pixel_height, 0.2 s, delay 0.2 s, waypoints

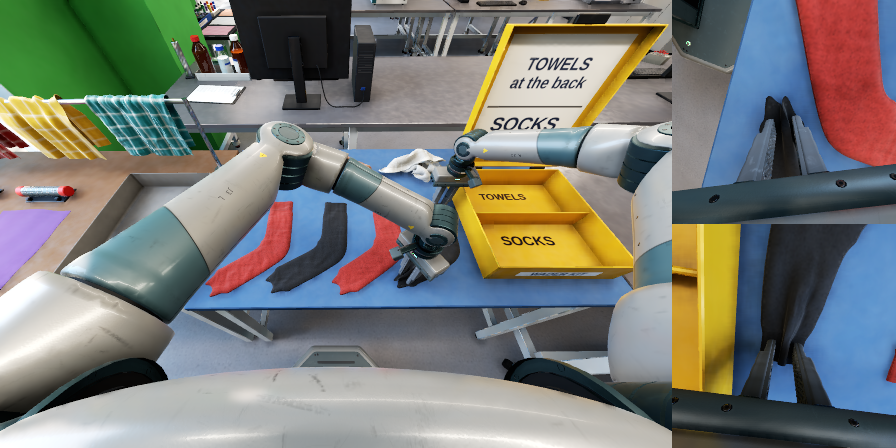R 377 638 539, 0 100 0, -100 0 1, 25. L 212 638 265, 0 100 0, -50 0 87, 24. Base. Head 0 54. Camera 652, 0 81 58, 100 0 0

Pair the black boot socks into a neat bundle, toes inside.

R436205010500499500488 L406274012500500501486 B500501500
